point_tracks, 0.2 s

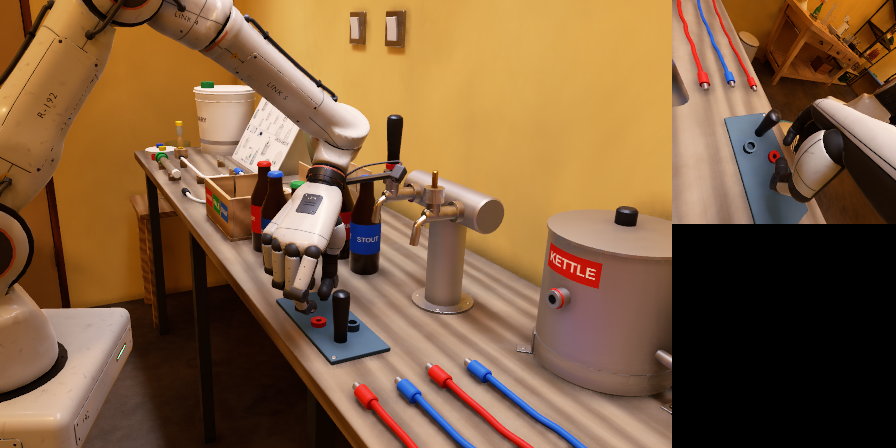R -33 132 966, -1 95 31, -41 28 -87, 13, tips 25 42 154, 25 91 157, 9 62 105, -14 57 94, -30 55 84. Base. Camera 467, 1 -95 -31
0: (314.7, 234.7, 0.928)
1: (319.2, 301.1, 0.980)
2: (310.2, 309.3, 0.951)
3: (0.025, 0.042, 0.154)
4: (0.025, 0.091, 0.157)
5: (0.009, 0.062, 0.105)
6: (-0.014, 0.057, 0.094)
7: (-0.030, 0.055, 0.084)
base: (0.000, 0.000, 0.000)

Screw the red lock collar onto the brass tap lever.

0: (314.5, 247.0, 0.933)
1: (318.8, 312.5, 0.985)
2: (310.0, 320.8, 0.957)
3: (0.025, 0.043, 0.155)
6: (-0.014, 0.057, 0.093)
7: (-0.029, 0.055, 0.084)
